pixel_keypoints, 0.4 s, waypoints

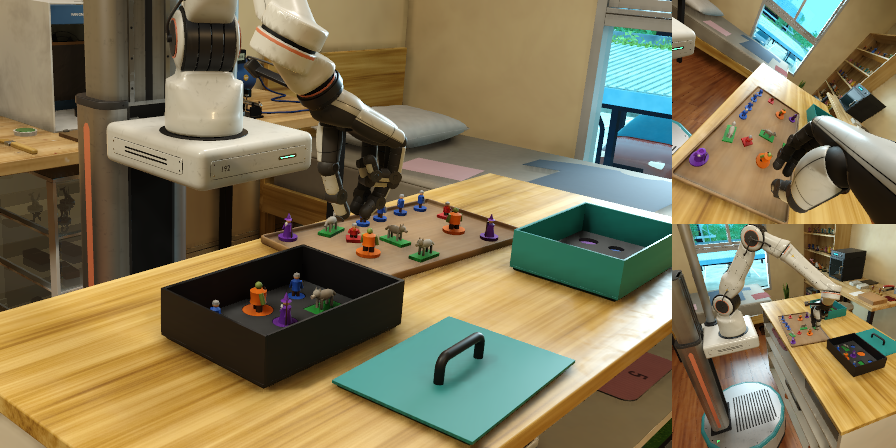R 25 -27 1275, -3 95 32, 80 -17 57, 13, tips 21 49 176, 34 84 178, 9 84 178, -14 57 93, -31 55 84. Base. Camera 1314, 6 -95 -31

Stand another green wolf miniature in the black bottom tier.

R565349594555458590570451593t500499500i500500500m500500500r500501499l501501500 B500500500
